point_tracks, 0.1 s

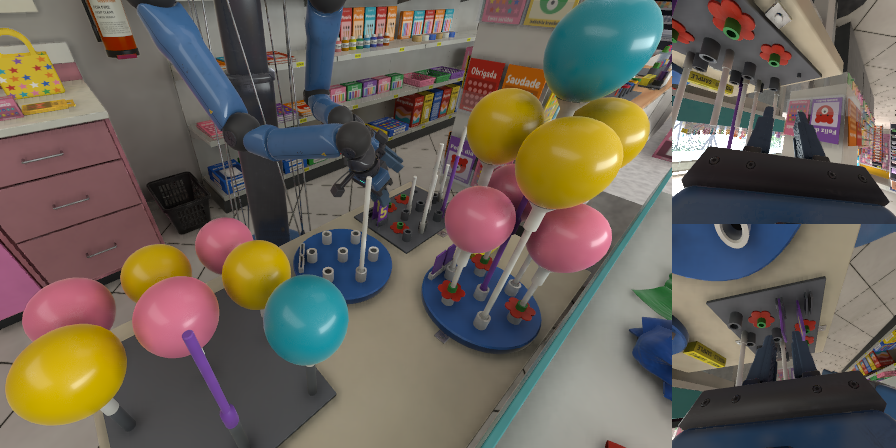R 120 -68 818, 37 49 79, -64 -48 60, 24. L 192 -186 947, 80 53 27, 15 -61 78, 30. Base. Camera 1314, 1 -79 -62
0: (366.5, 169.6, 0.724)
1: (385.5, 201.2, 0.805)
2: (373.6, 194.1, 0.832)
10: (366.8, 140.0, 0.915)
11: (396.5, 159.7, 0.966)
12: (396.7, 167.1, 0.927)
base: (0.000, 0.000, 0.000)

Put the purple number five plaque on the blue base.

0: (366.5, 169.6, 0.723)
1: (385.6, 201.2, 0.805)
2: (373.7, 194.1, 0.831)
10: (366.6, 139.8, 0.914)
11: (396.4, 159.5, 0.966)
12: (396.5, 167.0, 0.927)
